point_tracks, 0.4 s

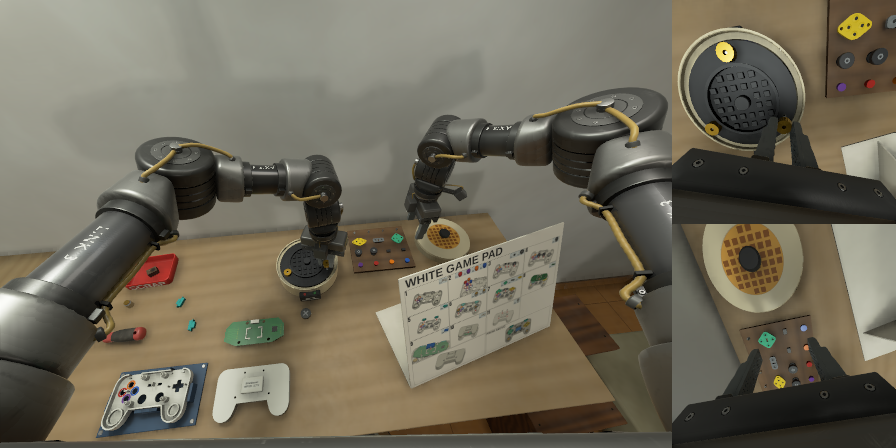R 233 5 745, 2 65 76, 12 75 -65, 64. L -27 105 713, 2 66 75, 97 17 -17, 19. Base. Camera 705, -2 -65 -76
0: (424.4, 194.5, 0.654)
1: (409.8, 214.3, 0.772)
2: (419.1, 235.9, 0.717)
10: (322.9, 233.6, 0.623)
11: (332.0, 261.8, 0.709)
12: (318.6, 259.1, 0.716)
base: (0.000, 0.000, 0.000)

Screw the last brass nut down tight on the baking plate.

0: (425.0, 194.6, 0.654)
1: (410.2, 214.5, 0.772)
2: (419.6, 236.0, 0.717)
10: (323.4, 234.6, 0.627)
11: (329.0, 261.9, 0.715)
12: (322.2, 260.5, 0.718)
base: (0.000, 0.000, -0.001)
